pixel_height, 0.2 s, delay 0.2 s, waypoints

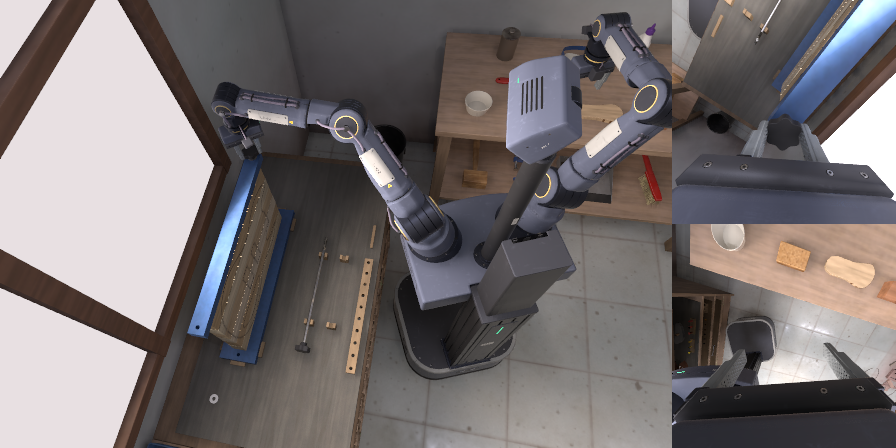R 631 1117 986, 0 100 0, 98 0 19, 110. L -357 1095 805, 0 100 0, -93 0 -36, 44. Base. Camera 1517, -8 89 45, 100 9 0

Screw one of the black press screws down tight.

R578088400500500500500 L250151422501558500490 B501500500
